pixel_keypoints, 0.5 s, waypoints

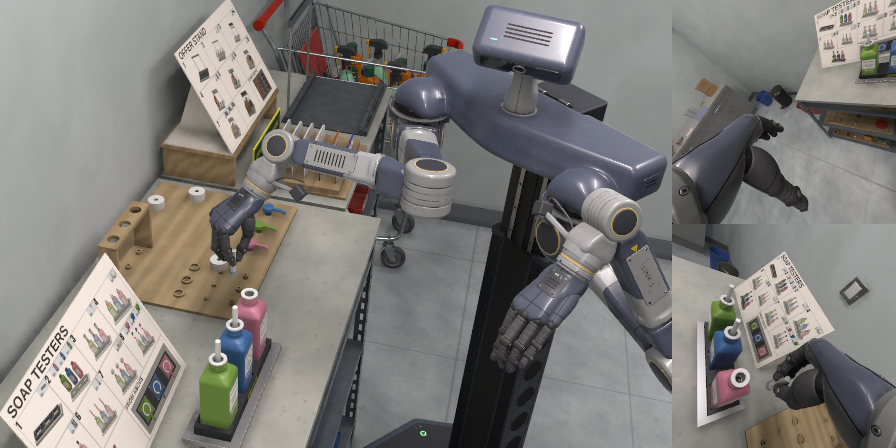R -202 65 1718, -8 84 54, -81 26 -53, 0, tips 15 37 124, 24 52 125, 7 52 125, -10 43 56, -22 42 51. L 294 182 1357, -6 82 57, 80 -31 52, 96, tips 15 12 123, 21 -106 124, 4 -106 125, -13 -107 122, -28 -104 102. Base. Camera 1286, 6 -82 -57

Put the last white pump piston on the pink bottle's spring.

R415488480417565480410568482t500507498i499496499m499497498r500500500l500500501 L702584500711653500661694500 B500500500
